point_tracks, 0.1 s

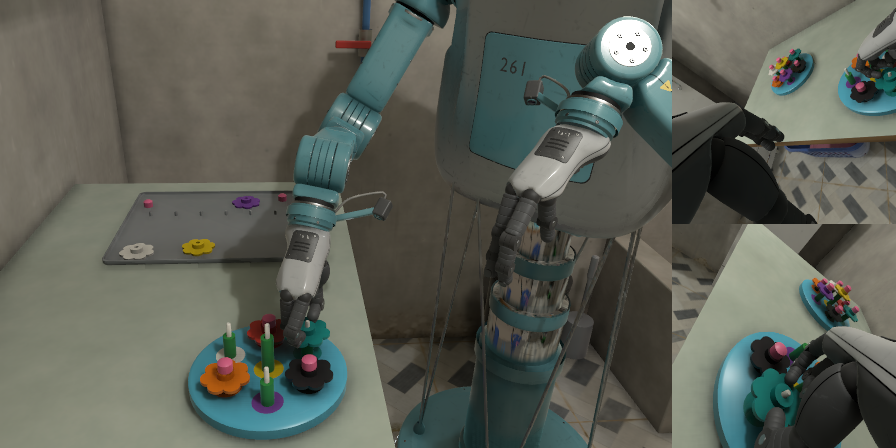R -40 142 742, -2 90 44, -32 41 -85, 18, tips 17 24 106, 18 69 108, 7 44 65. L 207 28 626, -2 90 45, 69 -31 65, 96, tips 15 12 123, 21 -106 124, 4 -106 125. Base. Camera 1290, 2 -90 -44
0: (303.9, 251.4, 0.689)
1: (309.2, 323.8, 0.758)
2: (298.7, 340.6, 0.726)
3: (0.017, 0.024, 0.106)
4: (0.018, 0.069, 0.108)
5: (0.007, 0.044, 0.065)
10: (543.3, 144.4, 0.573)
11: (546.8, 232.1, 0.664)
12: (496.3, 267.9, 0.588)
13: (0.015, 0.012, 0.123)
14: (0.021, -0.106, 0.124)
15: (0.004, -0.106, 0.125)
base: (0.000, 0.000, 0.000)

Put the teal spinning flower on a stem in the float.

0: (303.8, 251.6, 0.689)
1: (309.5, 323.3, 0.759)
2: (298.1, 341.4, 0.725)
3: (0.017, 0.023, 0.106)
4: (0.016, 0.073, 0.108)
5: (0.007, 0.044, 0.071)
